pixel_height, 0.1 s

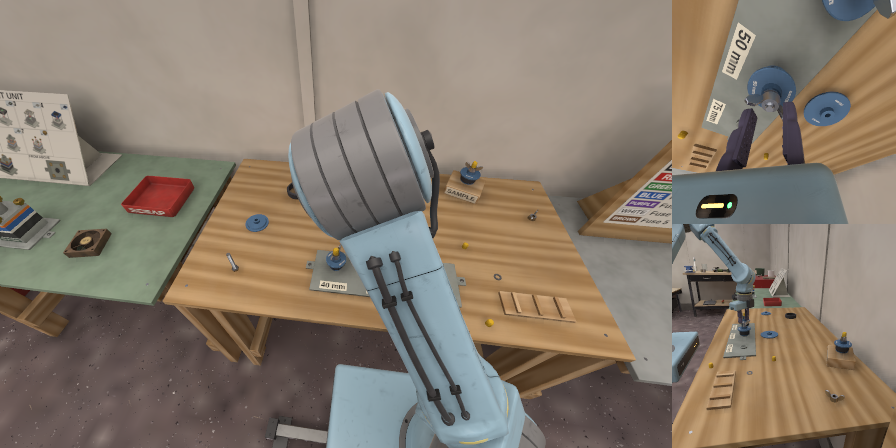R 110 561 404, -1 100 -1, -64 0 76, 32. Base. Camera 653, 0 76 66, 100 0 0

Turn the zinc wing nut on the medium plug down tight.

R378248101500443500500 B500500500
